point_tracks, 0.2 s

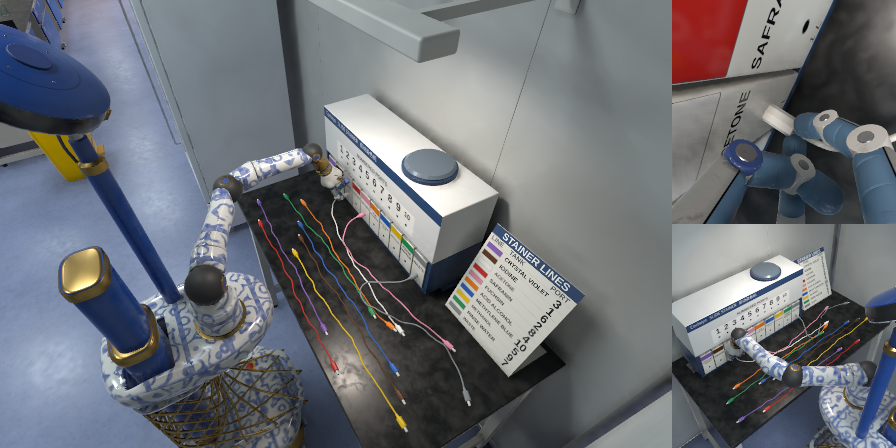R 29 -126 1529, 45 51 73, -82 55 12, 23, tips 0 28 101, 10 11 146, -7 13 146. Base. Camera 1892, -3 -71 -70
0: (328.4, 174.4, 1.442)
1: (346.4, 189.2, 1.527)
2: (337.8, 195.1, 1.532)
3: (0.000, 0.028, 0.101)
4: (0.010, 0.011, 0.146)
5: (-0.007, 0.013, 0.146)
base: (0.000, 0.000, 0.000)

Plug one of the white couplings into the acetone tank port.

0: (327.4, 176.3, 1.444)
1: (343.7, 192.2, 1.530)
2: (339.1, 195.3, 1.533)
3: (0.000, 0.028, 0.100)
4: (-0.005, 0.001, 0.137)
5: (0.005, 0.000, 0.137)
